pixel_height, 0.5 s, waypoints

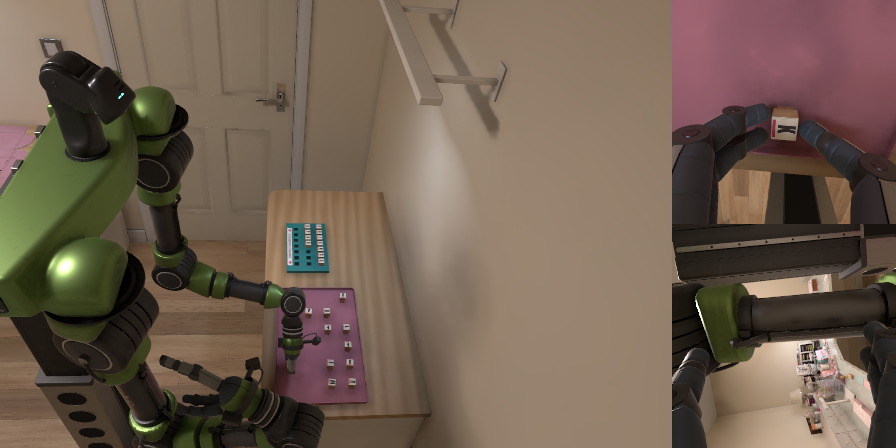R -202 829 426, -97 11 22, 10 99 -3, 126, tips 0 -75 146, 12 74 147, -12 74 147. L -9 1367 794, 0 100 2, 8 2 -100, 25, tips 0 22 145, 12 -20 147, -12 -21 147. Base. Camera 1410, 7 69 72, 100 -10 0

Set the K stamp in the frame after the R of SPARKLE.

R177384582500500500500 L290363038500500500478t500487497i500511497m500511497 B500500500
